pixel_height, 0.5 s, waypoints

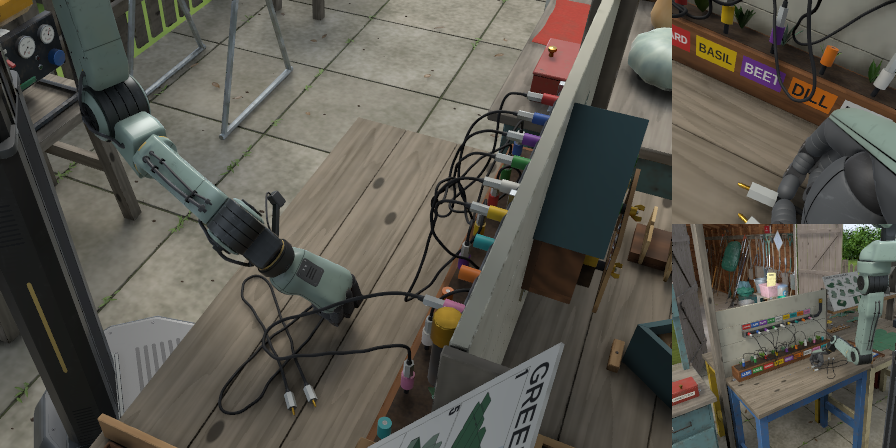R -3 962 839, 13 96 26, 91 -1 -40, 0, tips 22 43 129, 25 63 130, 8 52 85, -13 49 75. Base. Camera 980, 0 68 74, 100 0 0

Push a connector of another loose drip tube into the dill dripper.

R355266026500500500501t500503498i501497498m500500499r500500501 B500500500
